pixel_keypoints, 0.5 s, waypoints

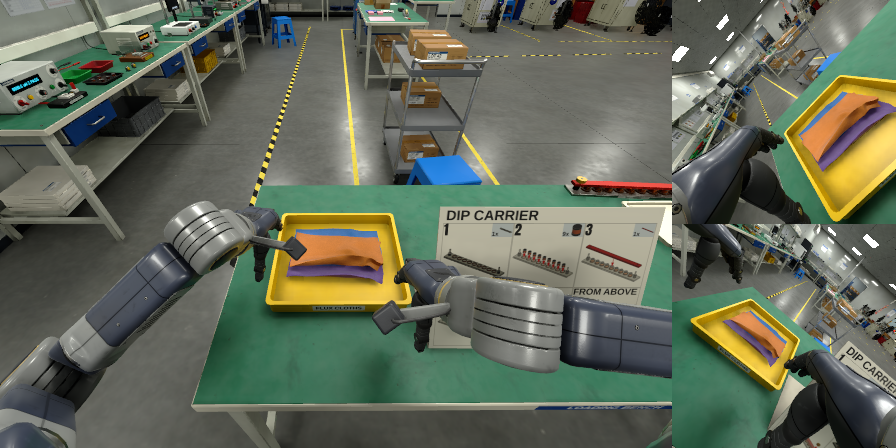R 122 139 482, -4 67 74, -9 -74 67, 96, tips 15 -12 123, 21 104 125, 4 106 125, -13 107 122, -28 104 103. L -136 51 584, -6 59 81, -16 79 -59, 96, tips 15 12 123, 21 -105 124, 4 -106 125, -12 -107 122, -28 -103 103. Base. Head 0 43. Camera 613, 0 -73 -68

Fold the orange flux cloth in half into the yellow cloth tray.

R592563501t500500500i500502500m500500500r500500500l500501500 L405529382410637367432553400t501499500i500500500m500500500r500500500l500498500 B500500500 E501500
